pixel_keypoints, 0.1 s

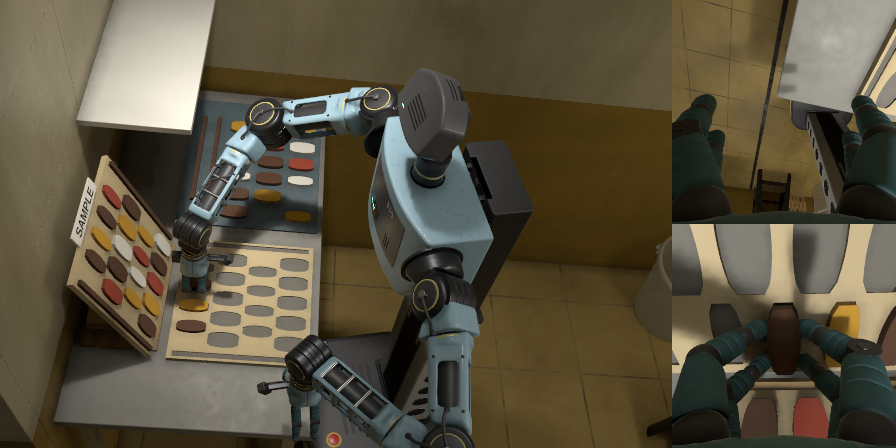R -346 143 1822, -11 58 81, -3 81 -59, 23, tips 19 -20 131, 19 19 131, -19 20 131, -19 -20 131. L -76 375 1526, -12 58 81, -20 -81 55, 112, tips 19 66 131, 19 -66 131, -19 -66 131, -19 66 131. Base. Camera 1628, 11 -58 -81

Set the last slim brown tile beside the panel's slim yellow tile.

R359549504362580502360594507t500504499i500493498m500493498r500508498 L468732500458723500468813500 B500500500
